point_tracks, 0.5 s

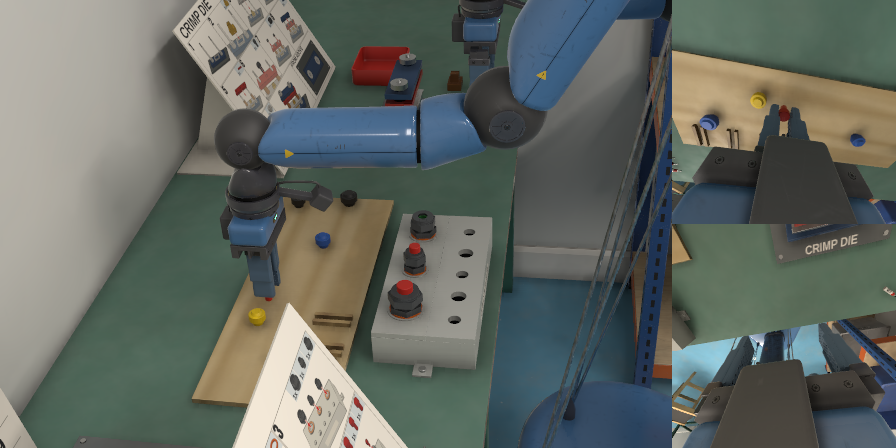R 235 -224 1609, 9 83 55, 21 -56 80, 94. L -94 80 1368, 8 83 56, 21 -56 80, 16. Base. Camera 857, -8 -83 -55
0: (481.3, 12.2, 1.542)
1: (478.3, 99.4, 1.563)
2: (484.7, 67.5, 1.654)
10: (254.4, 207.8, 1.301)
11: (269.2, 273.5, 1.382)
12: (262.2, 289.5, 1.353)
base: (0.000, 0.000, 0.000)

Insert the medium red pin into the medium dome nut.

0: (481.4, 12.2, 1.542)
1: (478.4, 99.3, 1.563)
2: (484.8, 67.4, 1.654)
10: (297.0, 154.2, 1.285)
11: (308.3, 227.0, 1.360)
12: (304.8, 235.7, 1.343)
